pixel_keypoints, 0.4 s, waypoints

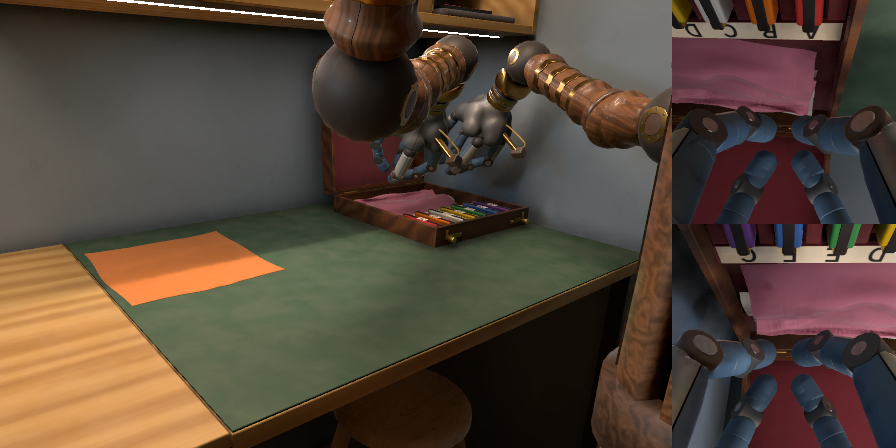R 268 -143 1241, -38 60 70, -89 -43 -11, 26, tips 0 -23 179, 23 0 179, 0 22 179, -22 0 179. L 127 -116 1133, -26 58 78, -26 73 -63, 26, tips 0 23 179, 22 0 179, 0 -23 179, -23 0 179. Base. Camera 324, 3 -96 -28

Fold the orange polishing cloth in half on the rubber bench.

R634354478615419479595404478t500499500i501500500m500502500r498500500 L567360475544436474549410478t500500501i502500500m500500501r499500500 B500500500
